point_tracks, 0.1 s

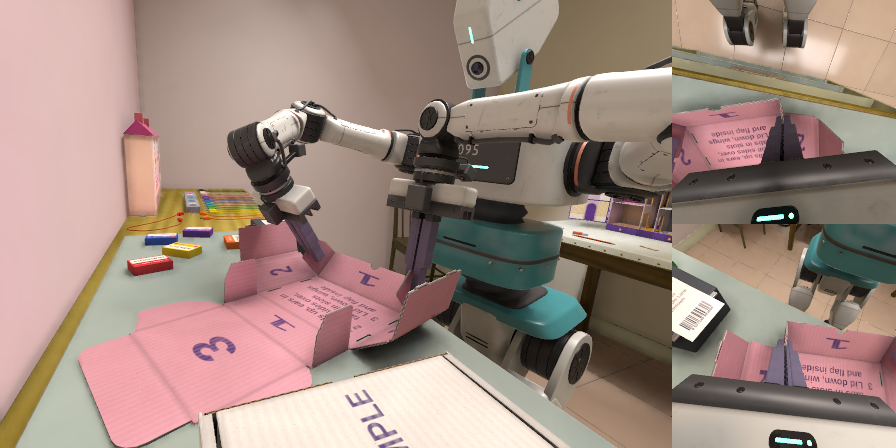R -41 61 705, 37 73 57, 70 18 -69, 2. L 126 98 558, -16 98 11, 70 19 -68, 2. Base. Camera 1072, 6 -98 -21
0: (288.8, 208.5, 0.637)
1: (311.5, 251.4, 0.713)
2: (318.6, 254.0, 0.698)
10: (426.4, 210.8, 0.545)
11: (418.7, 285.8, 0.551)
12: (406.9, 281.6, 0.566)
base: (0.000, 0.000, 0.000)

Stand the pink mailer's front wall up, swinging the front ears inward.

0: (288.5, 209.5, 0.636)
1: (311.8, 252.0, 0.713)
2: (318.3, 254.3, 0.699)
10: (426.0, 210.8, 0.545)
11: (418.0, 285.7, 0.551)
12: (407.4, 281.9, 0.565)
